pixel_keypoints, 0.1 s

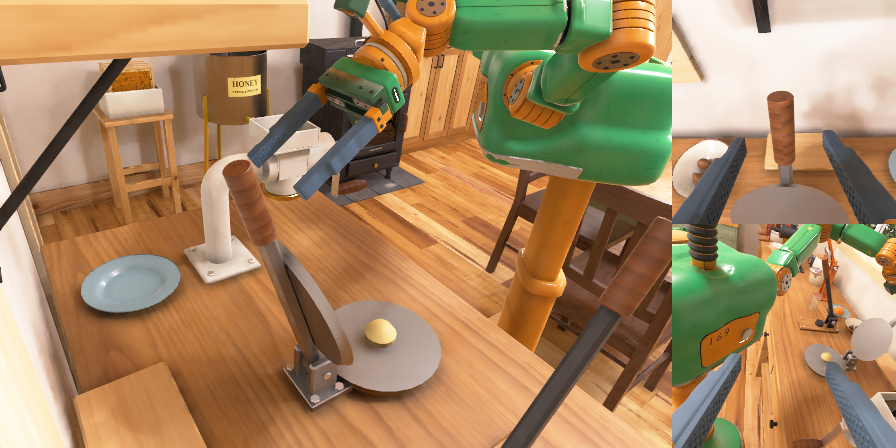R 157 -413 930, 30 82 -49, -88 4 -47, 80. L -53 -55 459, -67 71 -18, -64 -45 63, 72. Camera 545, 7 -85 -52

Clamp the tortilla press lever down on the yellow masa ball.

R555147500595201500556188500 L504294453393385454439440442
